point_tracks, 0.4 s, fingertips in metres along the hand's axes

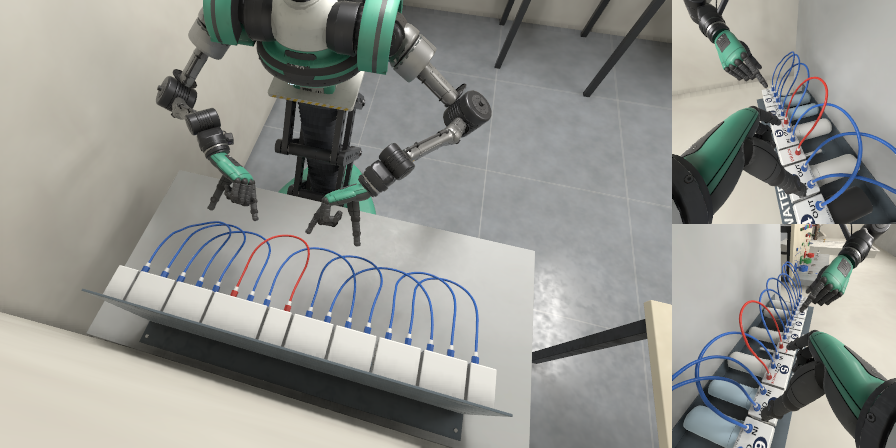R -249 -32 874, -20 97 15, 96 22 -15, 71, tips 15 -12 123, 15 104 124, 7 43 74, -10 40 66, -21 39 59. L -7 26 838, -21 96 16, 96 23 -14, 71, tips 15 12 123, 15 -105 124, 6 -43 74, -10 -40 66, -22 -39 60. Base. Camera 1022, -2 -45 -89
0: (240.7, 161.1, 0.856)
1: (215.9, 206.0, 0.881)
2: (250.2, 214.1, 0.867)
3 thumb: (0.015, -0.012, 0.123)
4 index: (0.015, 0.104, 0.124)
5 middle: (0.007, 0.043, 0.074)
6 ring: (-0.010, 0.040, 0.066)
7 little: (-0.021, 0.039, 0.059)
10: (342.9, 183.9, 0.818)
11: (350.8, 239.0, 0.832)
12: (313.2, 229.7, 0.844)
13 thumb: (0.015, 0.012, 0.123)
14 index: (0.015, -0.105, 0.124)
15 middle: (0.006, -0.043, 0.074)
16 ring: (-0.010, -0.040, 0.066)
17 little: (-0.022, -0.039, 0.060)
base: (0.000, 0.000, 0.000)

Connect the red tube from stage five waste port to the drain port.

done
